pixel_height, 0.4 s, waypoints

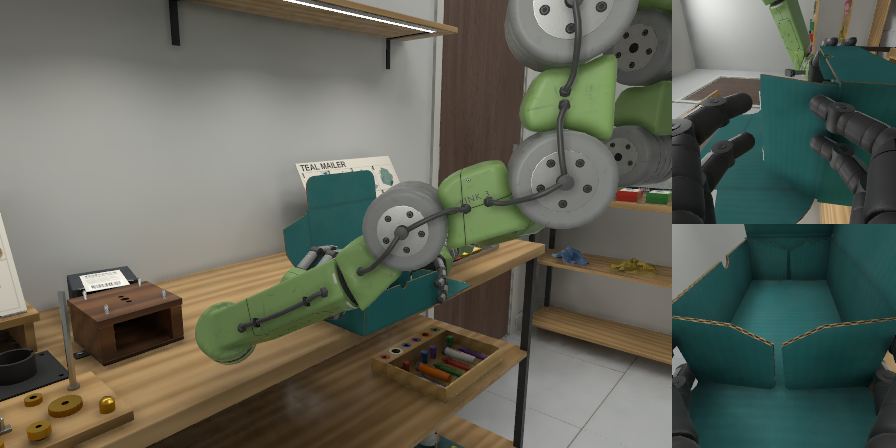R 150 348 1018, -65 25 -71, -74 0 67, 126, tips 19 -82 141, 18 80 142, -18 77 144, -18 -83 141. L 12 264 829, 68 -11 73, 8 99 9, 44, tips 18 27 145, 18 -33 147, -18 -33 147, -18 31 146. Base. Camera 377, 0 20 98, 100 1 0

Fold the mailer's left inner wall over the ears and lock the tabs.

R404283030500500500500t500506503i500493503m500487504r500510504 L345283094481502517512t500512502i500499500m500500500r500503501 B500500500
